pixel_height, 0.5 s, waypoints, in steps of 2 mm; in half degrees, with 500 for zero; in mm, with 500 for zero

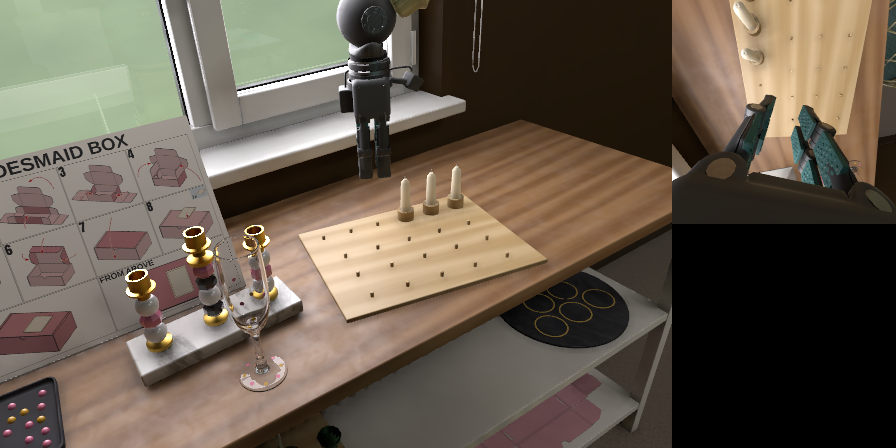R 35 359 798, 0 100 0, 0 0 -100, 33. Camera 1286, -4 51 86, 100 8 0

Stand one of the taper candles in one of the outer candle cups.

R430156443500441500500
